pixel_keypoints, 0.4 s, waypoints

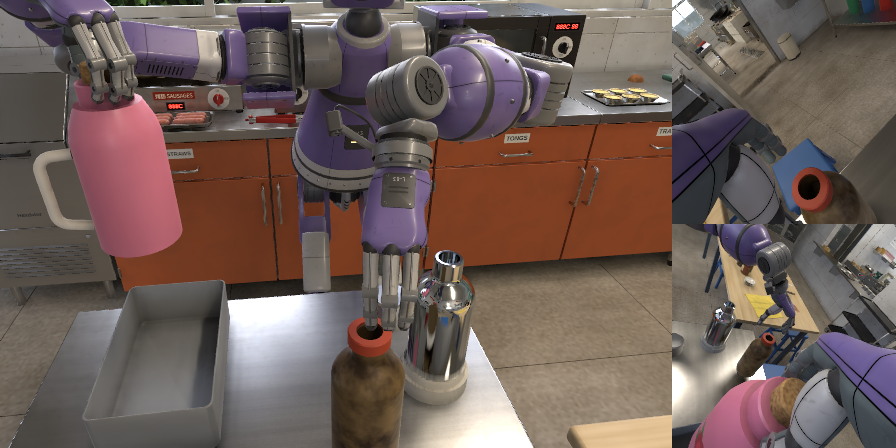R -283 -168 591, 0 86 50, 84 27 -47, 54, tips 15 13 124, 21 83 125, 4 82 126, -13 75 122. L 50 75 550, 0 86 51, 13 -50 85, 80, tips 15 1 124, 21 -94 126, 3 -94 126, -13 -95 122. Base. Camera 633, 0 -86 -50

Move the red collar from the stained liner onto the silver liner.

R242133499254286493283295505t506545485i499470493m500482496r500500500 L540484498538584496532670494t500500500i500499500m500500500r500500500 B500500500
